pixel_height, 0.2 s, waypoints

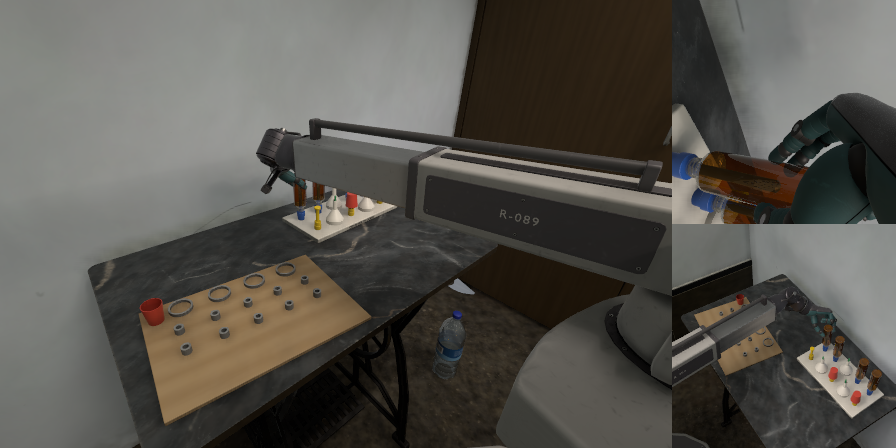R -107 364 913, 54 70 47, -65 -1 76, 32, tips 15 22 122, 24 68 123, 6 68 123, -8 28 64, -17 31 57. Base. Camera 499, 1 48 88, 100 -1 0

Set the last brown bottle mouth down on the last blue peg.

R297183133500500500485t500503500i500498500m500499500r500500499l501500501 B500500500
